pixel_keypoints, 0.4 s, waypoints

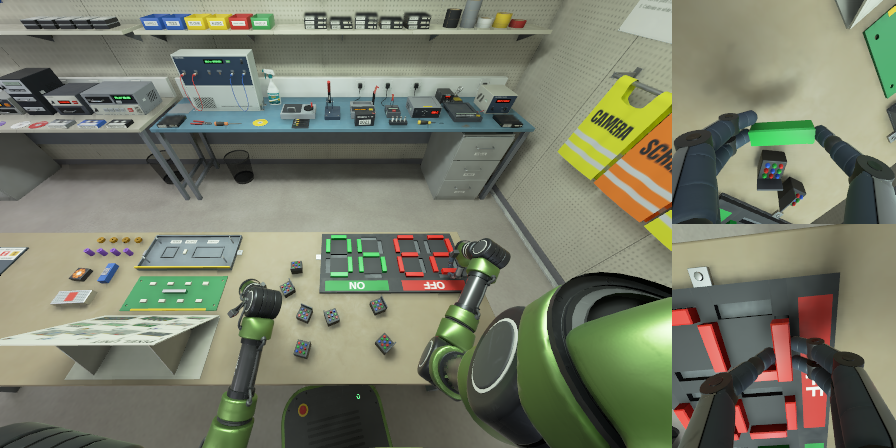R 457 181 880, 0 65 76, 0 76 -65, 13, tips 0 -16 146, 12 14 147, -12 14 147. L -266 272 775, -14 53 84, -70 -65 29, 63, tips 0 41 146, 12 -37 146, -12 -42 147. Base. Camera 1626, 0 -65 -76

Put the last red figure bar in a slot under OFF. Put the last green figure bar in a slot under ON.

R628542499613564495615571504t500512496i500490496m500490496 L424601510416605491423633492t500494499i500500500m500506500 B500500500
